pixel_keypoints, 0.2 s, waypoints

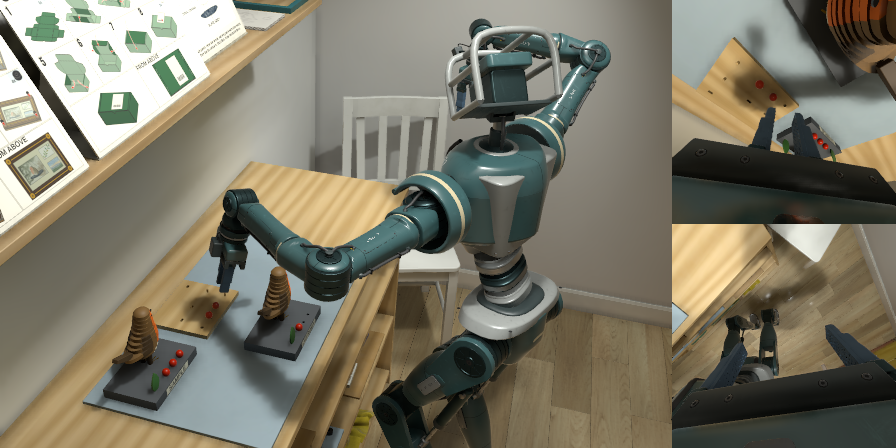R 382 -330 2041, -2 85 53, 68 -38 63, 110. L -258 135 1666, -25 86 44, 32 50 -80, 25. Base. Camera 1979, 2 -85 -53

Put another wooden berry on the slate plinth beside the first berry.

R640262500 L385539519378613517372597516
